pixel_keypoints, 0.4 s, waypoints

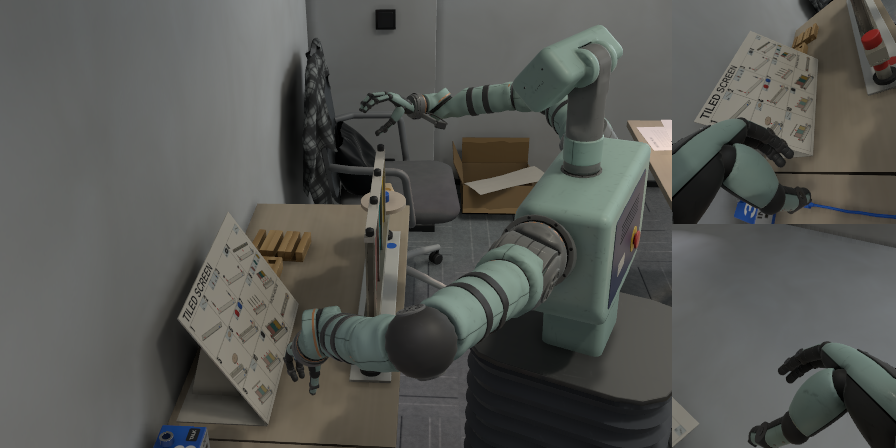R 88 -252 1928, -76 63 -13, -49 -70 -53, 60, tips 13 3 105, 20 75 105, 5 76 105. L -55 282 1422, 4 87 49, 56 39 -73, 34, tips 13 -16 105, 20 -63 105, 5 -63 105. Base. Camera 1146, -4 -87 -49

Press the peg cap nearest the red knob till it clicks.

R607305531580371538565339537t500500500i500500500m500500500 L464653500478746499460720501t500500500i500499500m500500500 B500500500
